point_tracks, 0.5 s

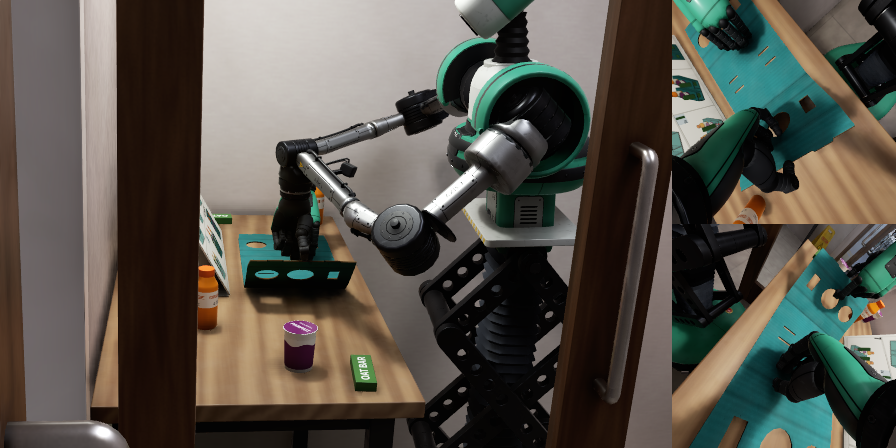R -64 62 2118, -9 93 37, 12 38 -92, 14, tips 15 32 124, 21 61 126, 4 62 125, -12 62 122, -28 64 109. L -66 82 1825, 4 95 -30, 14 -30 -94, 28, tips 17 -18 108, 17 -77 110, 6 -45 64, -10 -43 56, -22 -41 51. Base. Camera 699, 6 -95 -29
0: (310.6, 200.7, 2.074)
1: (305.8, 247.7, 2.134)
2: (307.2, 253.8, 2.102)
3: (0.015, 0.032, 0.124)
4: (0.021, 0.061, 0.126)
5: (0.004, 0.062, 0.125)
6: (-0.012, 0.062, 0.122)
7: (-0.028, 0.064, 0.109)
10: (299.2, 206.8, 1.861)
11: (302.3, 262.5, 1.803)
12: (299.7, 268.9, 1.848)
13: (0.017, -0.018, 0.108)
14: (0.017, -0.077, 0.110)
15: (0.006, -0.045, 0.064)
16: (-0.010, -0.043, 0.056)
17: (-0.022, -0.041, 0.051)
base: (0.000, 0.000, 0.000)

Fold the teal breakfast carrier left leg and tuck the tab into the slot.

0: (310.6, 205.6, 2.076)
1: (305.6, 251.3, 2.141)
2: (307.3, 259.3, 2.102)
4: (0.021, 0.079, 0.129)
5: (0.004, 0.061, 0.126)
7: (-0.027, 0.064, 0.109)
10: (298.5, 206.4, 1.862)
11: (301.8, 261.8, 1.801)
12: (298.8, 268.8, 1.851)
13: (0.015, -0.013, 0.111)
14: (0.016, -0.082, 0.116)
15: (0.006, -0.044, 0.066)
16: (-0.010, -0.042, 0.058)
17: (-0.022, -0.041, 0.052)
